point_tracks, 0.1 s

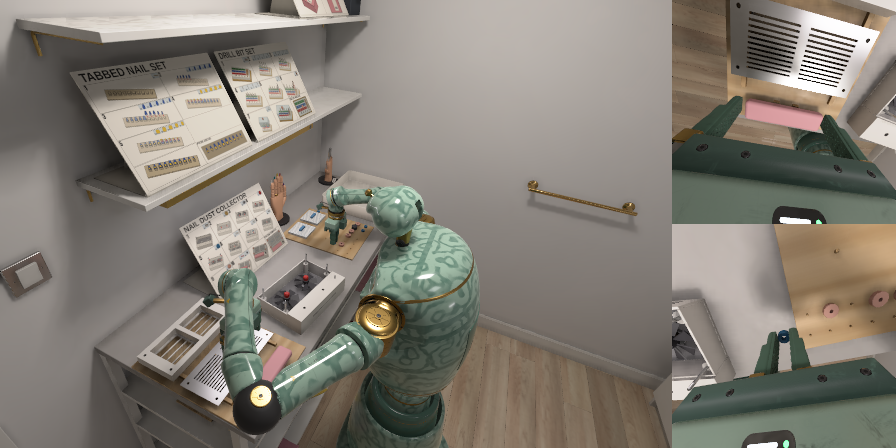R -8 69 1499, -6 83 55, 42 -47 77, 16. L -253 321 971, -8 84 54, 43 -46 78, 110. Base. Camera 971, 7 -83 -55
0: (334.9, 215.4, 1.433)
1: (331.2, 241.7, 1.485)
2: (334.8, 237.3, 1.513)
10: (239.5, 309.6, 0.906)
11: (256.7, 324.2, 1.022)
12: (226.8, 358.6, 0.921)
base: (0.000, 0.000, 0.000)

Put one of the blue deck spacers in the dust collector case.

0: (326.7, 218.6, 1.392)
1: (324.0, 244.5, 1.450)
2: (326.2, 242.0, 1.465)
10: (239.4, 309.6, 0.906)
11: (256.7, 324.2, 1.022)
12: (226.8, 358.7, 0.921)
